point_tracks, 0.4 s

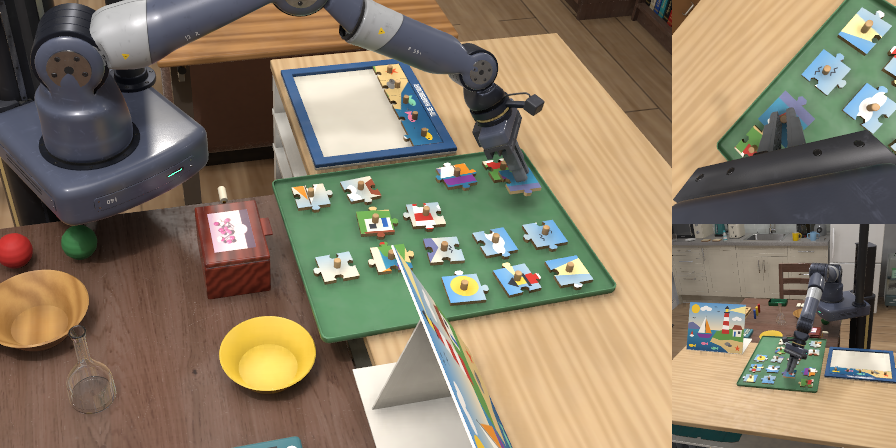R 330 -94 1543, 46 75 47, -30 63 -72, 11. Base. Camera 1011, 3 -75 -66
0: (494.3, 116.3, 1.487)
1: (520.8, 165.5, 1.554)
2: (518.3, 175.6, 1.532)
base: (0.000, 0.000, 0.000)

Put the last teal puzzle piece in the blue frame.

0: (464.8, 86.7, 1.528)
1: (488.2, 145.7, 1.572)
2: (481.9, 150.4, 1.561)
